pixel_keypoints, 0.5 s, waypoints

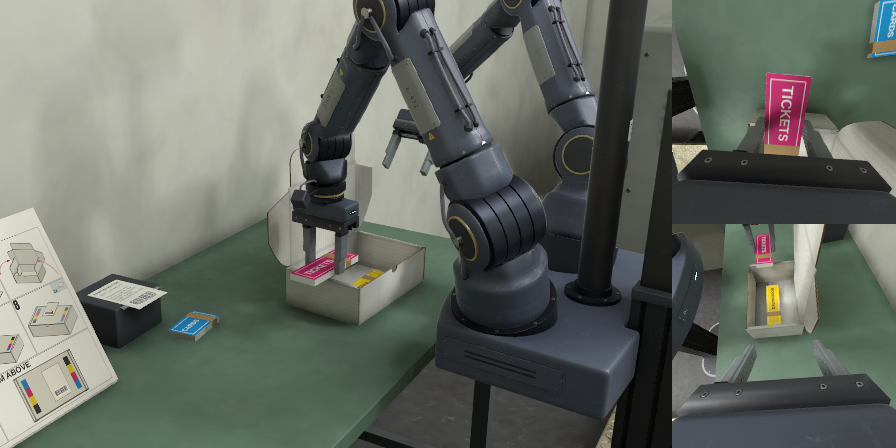R 147 -123 1793, -38 88 -27, -83 -20 52, 80. L -20 69 1514, -1 94 34, -83 -20 52, 51. Base. Camera 1483, 1 -94 -34

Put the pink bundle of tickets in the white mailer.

R589339500 L524445572508529569538540572 B500500500
